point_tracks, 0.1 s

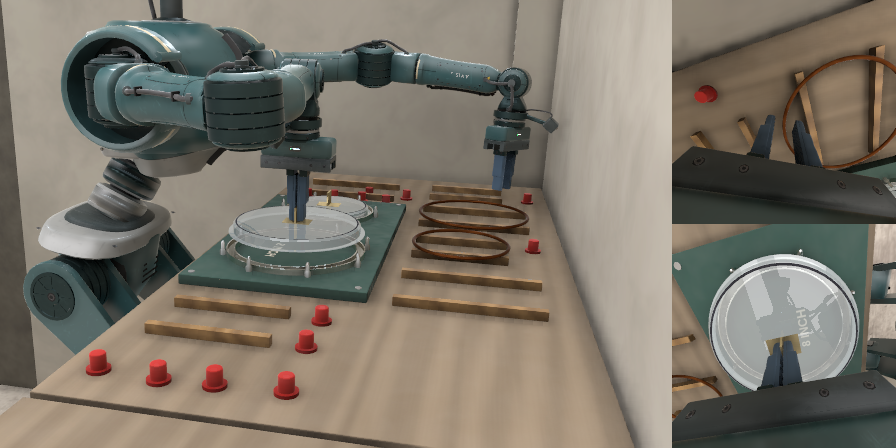R -61 -19 1129, -3 96 28, -98 -9 18, 2. L 349 -85 1485, -7 97 23, -66 13 -74, 26. Base. Camera 372, 3 -96 -27
0: (298.1, 136.8, 1.096)
1: (303.2, 212.0, 1.127)
2: (290.0, 210.8, 1.131)
10: (508.2, 125.5, 1.457)
11: (495.4, 183.6, 1.468)
12: (506.0, 181.8, 1.502)
base: (0.000, 0.000, 0.000)

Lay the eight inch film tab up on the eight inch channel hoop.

0: (296.8, 138.5, 1.098)
1: (301.3, 213.5, 1.129)
2: (289.0, 212.4, 1.133)
10: (508.2, 125.2, 1.457)
11: (495.5, 183.3, 1.468)
12: (506.1, 181.5, 1.501)
